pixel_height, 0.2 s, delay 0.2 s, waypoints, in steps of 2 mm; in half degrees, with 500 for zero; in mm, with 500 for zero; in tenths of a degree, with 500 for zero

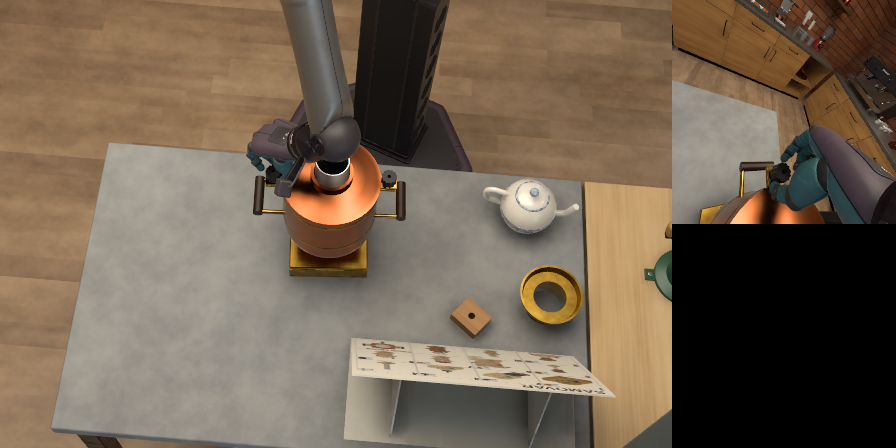R -65 1510 817, 0 100 0, -84 0 54, 19, tips 15 23 125, 15 71 126, 6 43 73, -10 42 63, -22 40 57. Base. Camera 2571, 3 90 43, 100 -3 0

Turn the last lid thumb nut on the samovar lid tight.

R272171531500383500499t500500500i500499500m500500501r500499502l501500502 B500500500
